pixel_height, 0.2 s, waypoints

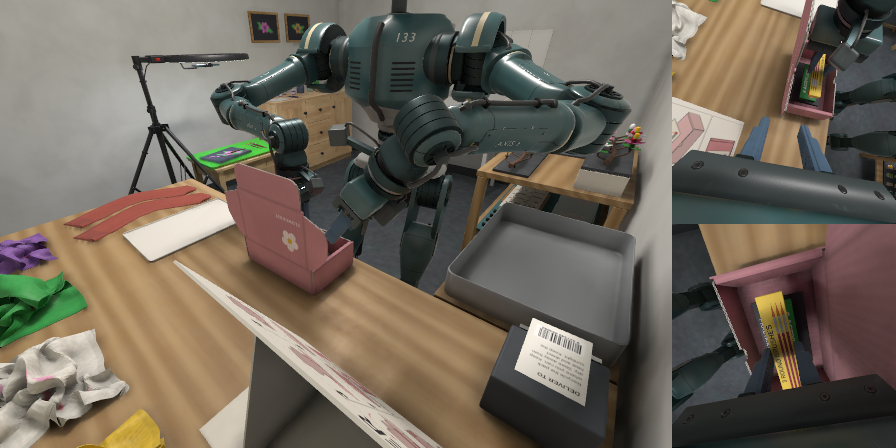R -93 358 592, 0 100 0, -63 0 -78, 29. L 6 257 423, -46 82 36, 62 0 78, 40. Base. Camera 450, -1 51 86, 100 2 0

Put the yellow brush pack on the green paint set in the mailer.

R298237065500500500497 B500500500
